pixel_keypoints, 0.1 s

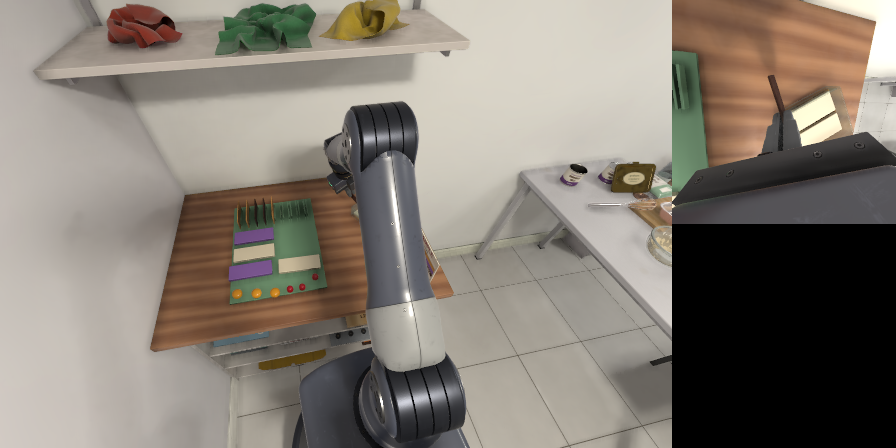R 48 -107 930, 17 40 90, 81 -57 10, 3. Base. Head -16 50. Camera 741, 0 -64 -77

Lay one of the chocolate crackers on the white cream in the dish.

R528425503530456505536446505 B500500500 E500500
